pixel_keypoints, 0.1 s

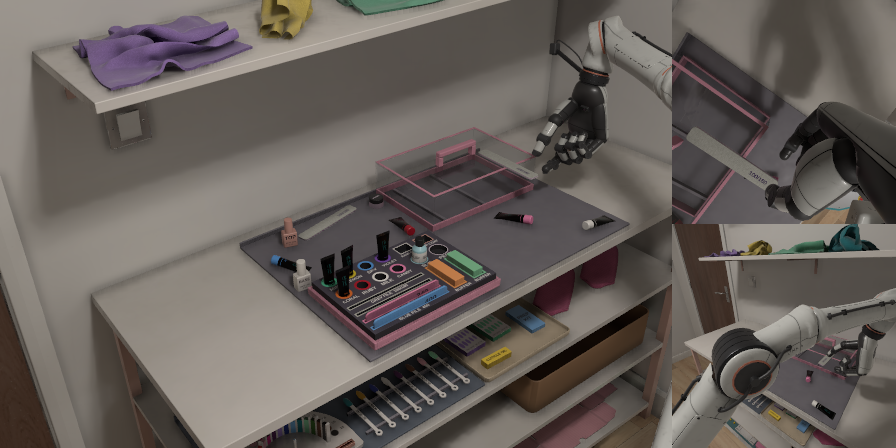R 478 -151 1738, -66 75 -8, 50 52 69, 26, tips 21 33 177, 22 99 178, 9 61 106, -14 57 93, -30 55 84. Base. Camera 931, -5 -85 -52

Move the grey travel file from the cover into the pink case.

R741351508705394503708411500t500500500i500500500m500500501r500500499l500500500 B500500500
